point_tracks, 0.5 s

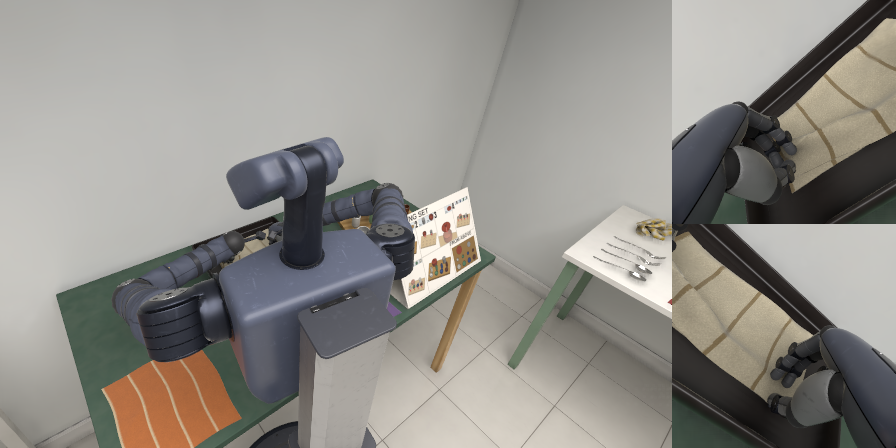R -225 87 1434, -13 76 64, -67 -54 51, 12, tips 15 33 125, 24 61 126, 7 61 126, -10 40 66, -22 39 59. L -381 130 1327, -14 73 67, 53 63 -57, 0, tips 16 -43 120, 25 -62 124, 5 -53 119, -10 -40 66, -22 -39 59. Base. Camera 1760, 7 -80 -59
0: (276.8, 222.0, 1.357)
1: (278.4, 248.4, 1.426)
2: (273.4, 243.5, 1.442)
3: (0.015, 0.033, 0.125)
4: (0.024, 0.061, 0.126)
5: (0.007, 0.061, 0.126)
6: (-0.010, 0.040, 0.066)
7: (-0.022, 0.039, 0.059)
10: (225.0, 235.9, 1.247)
11: (228.1, 261.9, 1.322)
12: (226.0, 258.0, 1.333)
13: (0.016, -0.043, 0.120)
14: (0.025, -0.062, 0.124)
15: (0.005, -0.053, 0.119)
16: (-0.010, -0.040, 0.066)
17: (-0.022, -0.039, 0.059)
base: (0.000, 0.000, 0.000)

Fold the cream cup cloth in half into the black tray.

0: (276.7, 222.6, 1.358)
1: (278.3, 249.0, 1.426)
2: (273.2, 244.0, 1.443)
3: (0.016, 0.033, 0.125)
5: (0.007, 0.060, 0.126)
7: (-0.021, 0.040, 0.058)
10: (225.2, 235.3, 1.245)
11: (230.0, 264.6, 1.310)
12: (224.5, 254.3, 1.341)
13: (0.015, -0.023, 0.124)
14: (0.024, -0.071, 0.125)
15: (0.007, -0.071, 0.125)
17: (-0.021, -0.039, 0.059)
